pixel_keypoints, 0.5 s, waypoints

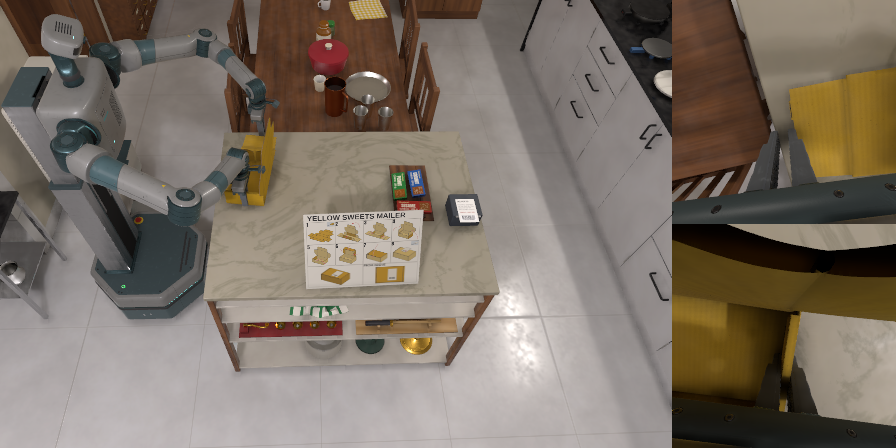R -372 -92 2031, -3 58 81, -8 81 -58, 9. L -341 -424 2271, -3 53 85, -8 84 -53, 14. Base. Camera 1637, 3 -57 -82

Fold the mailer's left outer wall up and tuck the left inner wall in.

R406437501410462499409467503 L423318493423358477425351486 B500500500
